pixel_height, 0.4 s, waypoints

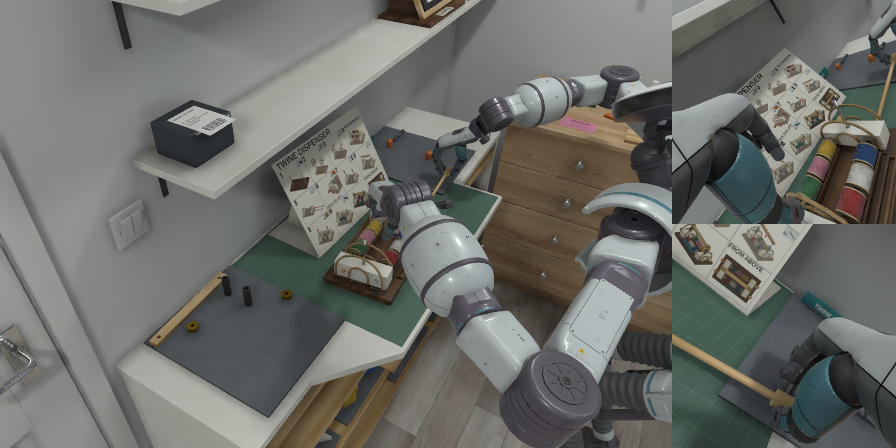R 368 976 1497, 0 100 1, -89 0 46, 16, tips 22 40 153, 30 76 154, 6 76 154. L 106 820 1023, -9 97 24, 30 26 -92, 35, tips 21 -20 153, 21 -96 155, 9 -54 93. Base. Camera 1034, 0 63 78, 100 1 0

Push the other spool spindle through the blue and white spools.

R446169061497500501485t503521493i499486495m500492497 L380221214t500500500i500500500m500500500 B500500500
